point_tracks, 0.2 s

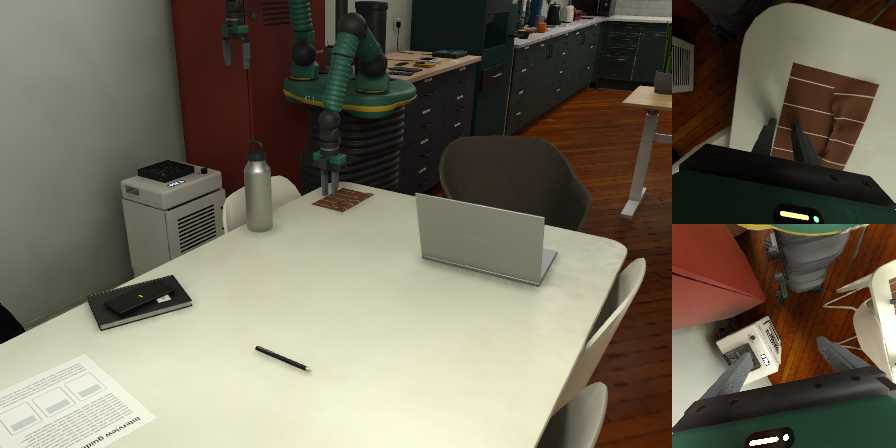R -383 -619 2306, 0 92 40, 71 28 -65, 110. L -21 -109 2098, 0 92 39, 84 21 -51, 28. Base. Camera 739, 0 -92 -39
0: (234.2, 30.5, 2.259)
1: (226.2, 61.2, 2.348)
2: (246.4, 64.8, 2.264)
10: (328.7, 159.2, 2.051)
11: (334.6, 193.2, 2.086)
12: (323.3, 190.7, 2.110)
base: (0.000, 0.000, 0.000)

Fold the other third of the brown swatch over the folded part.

0: (234.2, 30.5, 2.259)
1: (226.3, 61.2, 2.348)
2: (246.4, 64.8, 2.264)
10: (329.8, 160.0, 2.050)
11: (334.6, 193.9, 2.087)
12: (325.0, 191.7, 2.108)
